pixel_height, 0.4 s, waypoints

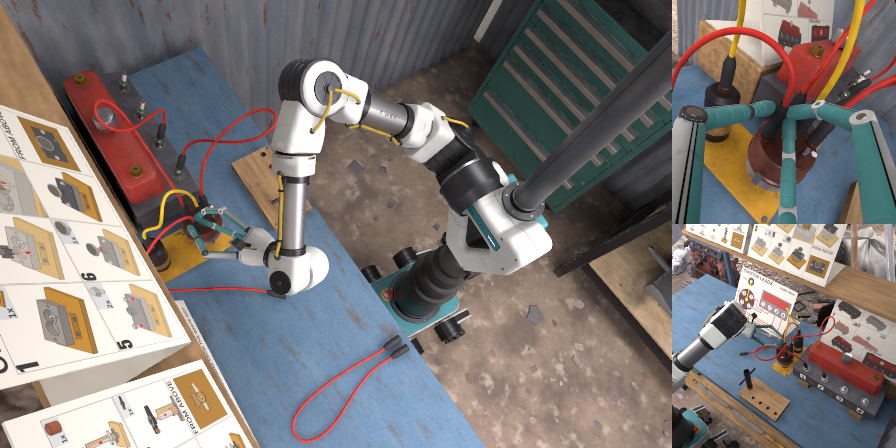R -177 1040 426, -84 32 44, 49 9 87, 9, tips 0 -16 199, 6 5 196, -1 7 196. Camera 1218, 12 91 39, 99 -13 0

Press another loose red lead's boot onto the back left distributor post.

R197224158500500498527t501533486i468481482m525479484
